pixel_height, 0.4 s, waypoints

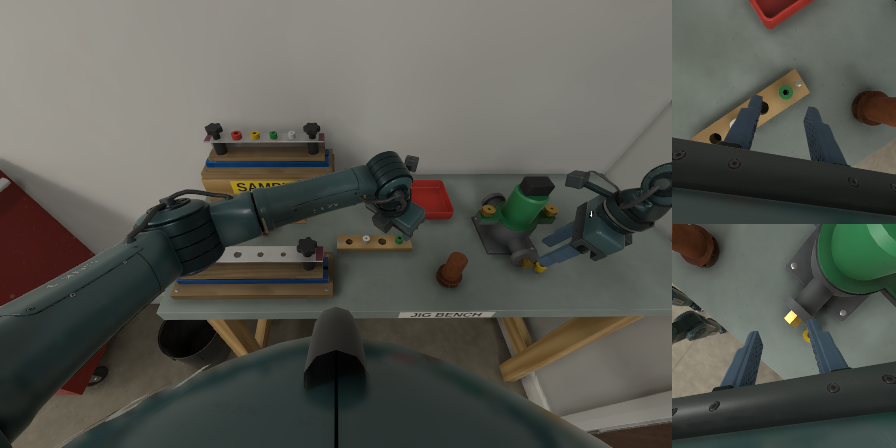R 425 457 330, -26 95 16, 58 2 82, 49. L 135 472 402, 26 92 28, 71 2 -71, 46. Base. Head 0 49. Camera 556, 0 75 66, 100 0 0

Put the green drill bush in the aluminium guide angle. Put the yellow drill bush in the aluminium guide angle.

R568254083502489501500 L395227082500499500500 B500500500 E501500
